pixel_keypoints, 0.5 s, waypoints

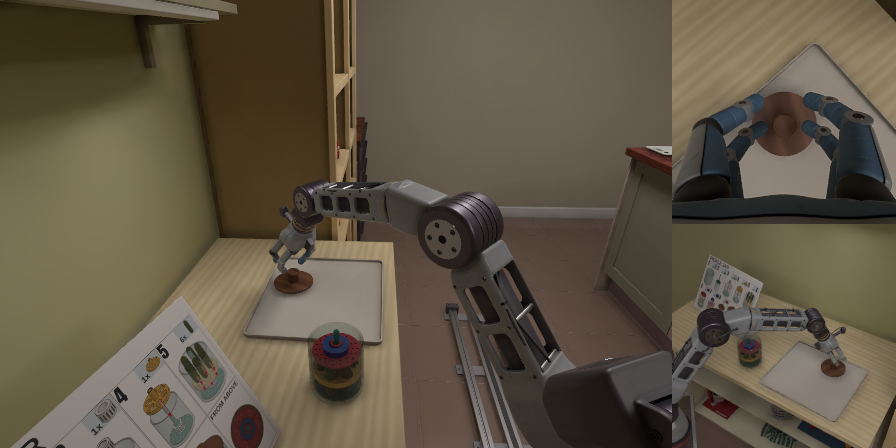R -131 99 1090, -32 64 70, 73 -31 61, 42, tips 18 -29 146, 18 29 147, -18 29 146, -18 -29 147. Base. Camera 626, -3 -91 -42

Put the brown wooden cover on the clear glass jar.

R464530514444575511463560515i500500500m500500501r500500500
